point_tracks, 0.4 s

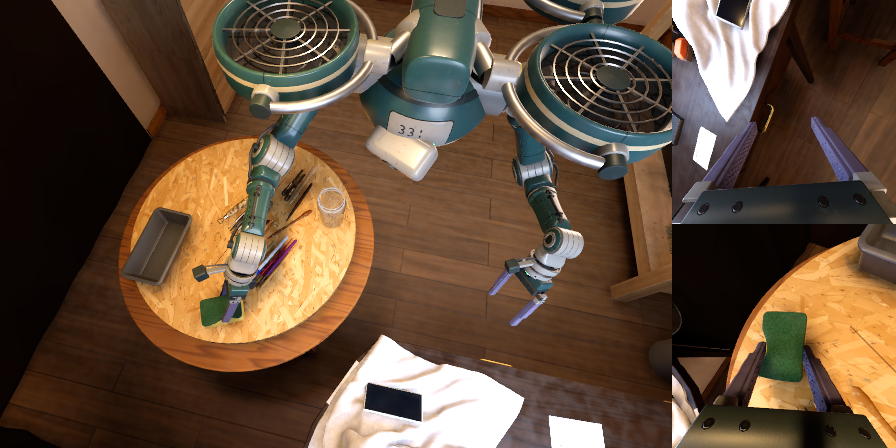R -266 197 852, -41 65 64, -27 -76 60, 52. L 424 206 894, -24 73 64, -28 -68 67, 80. Camera 882, 0 -43 -90
0: (235.6, 277.6, 0.774)
1: (225.5, 318.8, 0.830)
2: (223.1, 292.1, 0.873)
10: (531.2, 274.3, 0.817)
11: (491.5, 288.5, 0.928)
12: (515.3, 321.8, 0.860)

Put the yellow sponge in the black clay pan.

0: (233.3, 287.7, 0.766)
1: (223.3, 328.1, 0.823)
2: (221.0, 301.2, 0.864)
10: (531.2, 274.2, 0.817)
11: (491.6, 288.4, 0.928)
12: (515.3, 321.7, 0.861)
